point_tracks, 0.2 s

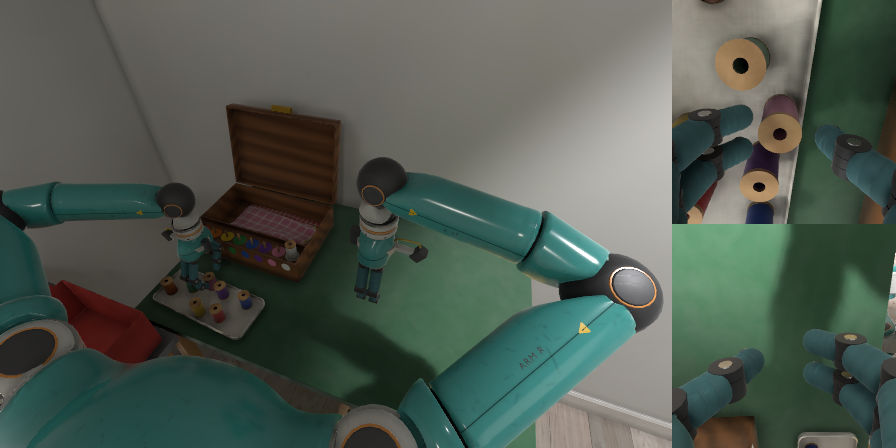R 72 114 637, 3 73 68, -38 63 -67, 24, tips 0 -21 146, 12 20 146, -12 20 147. L -315 124 832, 2 73 68, 38 -64 67, 39, tips 0 29 145, 12 -27 147, -12 -28 146. Base. Camera 1479, -3 -73 -68
0: (376.3, 238.4, 0.555)
1: (376.2, 274.4, 0.652)
2: (369.1, 292.0, 0.622)
3: (0.000, -0.021, 0.146)
4: (0.012, 0.020, 0.146)
5: (-0.012, 0.020, 0.147)
10: (192.8, 239.3, 0.750)
11: (215.2, 264.4, 0.852)
12: (200.1, 282.0, 0.813)
13: (0.000, 0.029, 0.145)
14: (0.012, -0.027, 0.147)
15: (-0.012, -0.028, 0.146)
base: (0.000, 0.000, 0.000)

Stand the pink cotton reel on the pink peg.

0: (376.4, 238.4, 0.555)
1: (376.3, 274.5, 0.651)
2: (369.2, 292.0, 0.622)
4: (0.012, 0.020, 0.147)
10: (194.1, 242.3, 0.757)
11: (216.1, 266.9, 0.859)
12: (201.2, 284.5, 0.819)
13: (0.000, 0.028, 0.145)
14: (0.012, -0.028, 0.147)
